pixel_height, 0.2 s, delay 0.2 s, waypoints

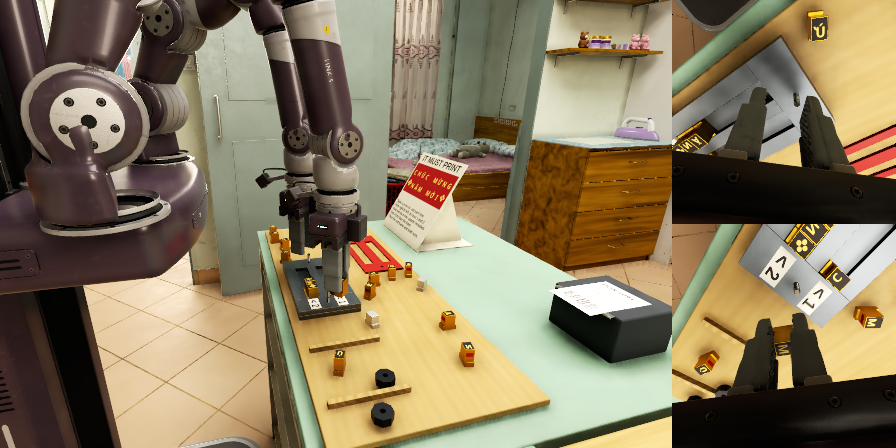R 1 291 565, 0 100 -1, 42 1 91, 17. L -68 301 745, -1 100 0, 49 1 87, 32. Base. Camera 375, 0 32 95, 100 0 0

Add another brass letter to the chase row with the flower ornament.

R312260083501572500483 L298228073501405500500 B500500499
